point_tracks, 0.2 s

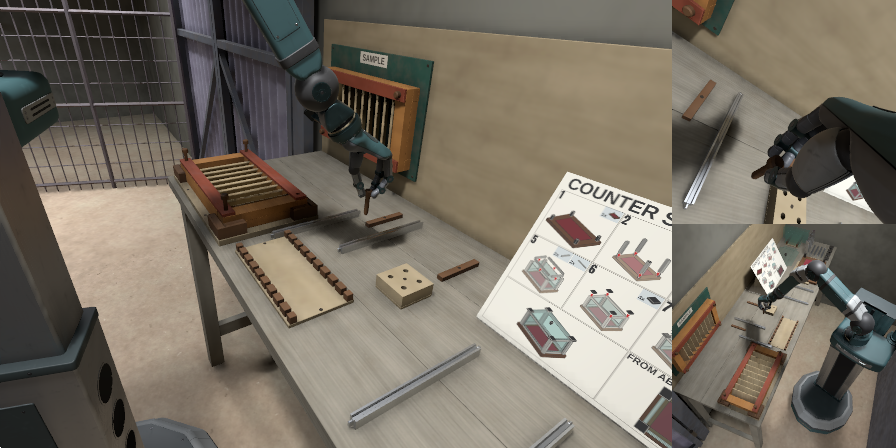R 66 -69 796, -3 87 49, 96 -11 26, 9, tips 15 34 124, 24 59 126, 7 58 125. Base. Camera 482, 3 -87 -49
0: (371.5, 132.0, 0.737)
1: (360.4, 190.1, 0.792)
2: (373.7, 188.8, 0.799)
3: (0.015, 0.034, 0.124)
4: (0.024, 0.059, 0.126)
5: (0.007, 0.058, 0.125)
base: (0.000, 0.000, 0.000)

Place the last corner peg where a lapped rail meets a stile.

0: (355.7, 123.9, 0.777)
1: (348.4, 179.7, 0.832)
2: (356.9, 178.6, 0.839)
3: (0.017, 0.049, 0.119)
4: (0.022, 0.049, 0.123)
5: (0.006, 0.052, 0.123)
